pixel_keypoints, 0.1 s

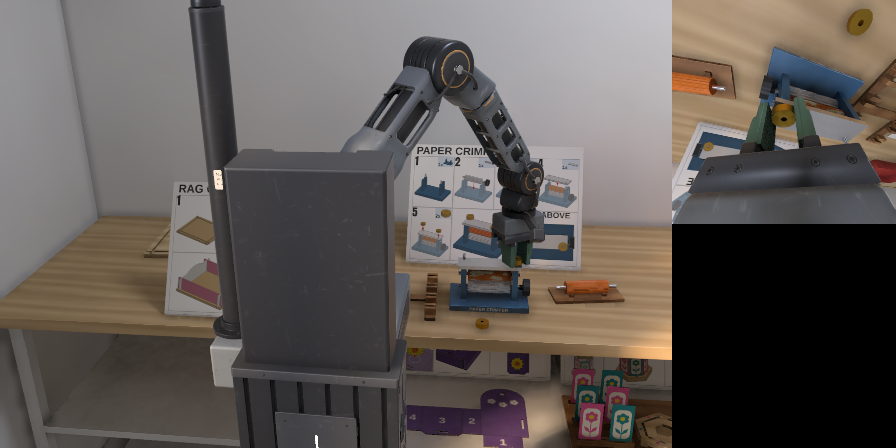R 387 74 1603, 4 93 38, -94 16 -30, 26. Base. Camera 799, -4 -93 -37

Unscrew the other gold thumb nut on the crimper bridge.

R680473500680548500675552500 B500500500
